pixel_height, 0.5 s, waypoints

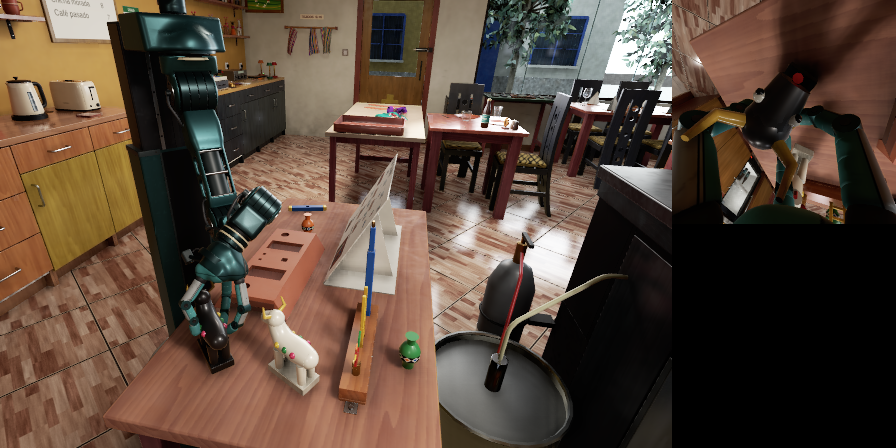R -211 491 557, -5 93 -36, 82 25 52, 42, tips 0 -44 152, 19 11 150, -19 11 151. Base. Camera 558, 1 44 90, 100 -3 0

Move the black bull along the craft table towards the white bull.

R219324066500500500510t500495500i504503501m496503500 B500500499
